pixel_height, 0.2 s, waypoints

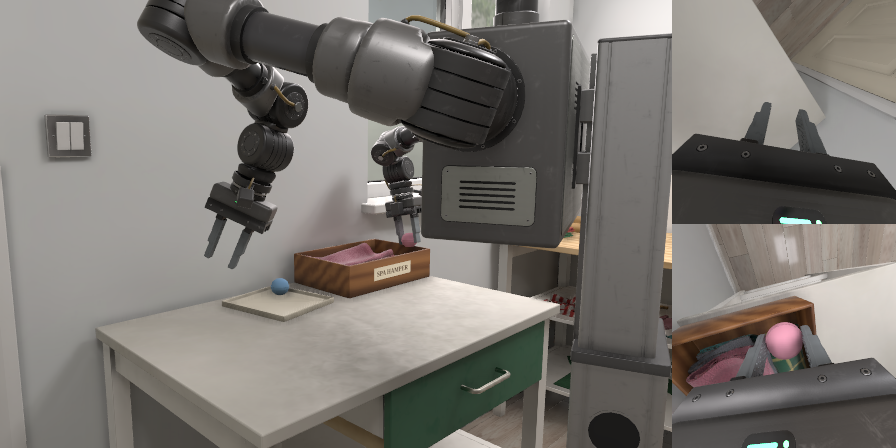R 216 302 1642, 15 98 -16, 68 -22 -70, 46. L -203 209 981, -40 91 6, -91 -40 13, 36. Base. Camera 410, 0 15 99, 100 0 0

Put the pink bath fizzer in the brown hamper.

R409246086500500500497
